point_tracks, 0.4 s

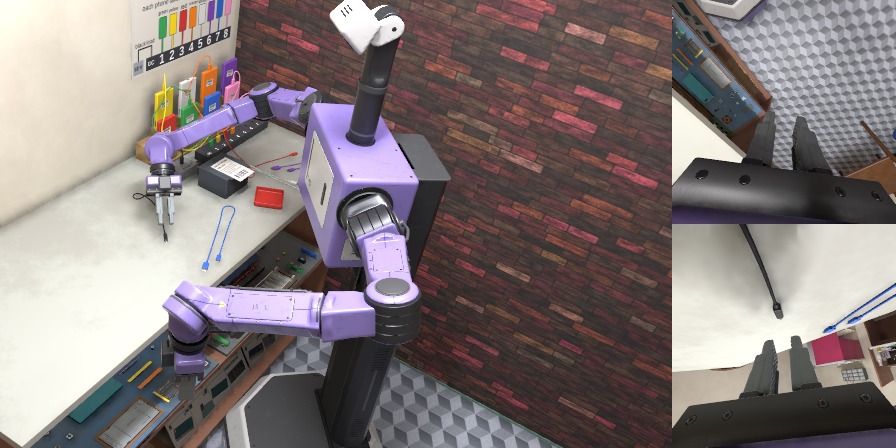R -470 -11 1814, 11 98 -16, 94 -5 34, 19. L -280 303 1225, -18 78 60, 24 62 -75, 24. Base. Camera 1215, 18 -78 -59
0: (162.1, 177.0, 1.834)
1: (157.6, 219.5, 1.808)
2: (172.1, 218.8, 1.821)
10: (187.7, 342.2, 1.153)
11: (185.5, 395.2, 1.209)
12: (183.9, 376.2, 1.241)
base: (0.000, 0.000, 0.000)

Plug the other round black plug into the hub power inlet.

0: (161.8, 187.6, 1.855)
1: (157.2, 229.7, 1.829)
2: (171.4, 229.1, 1.843)
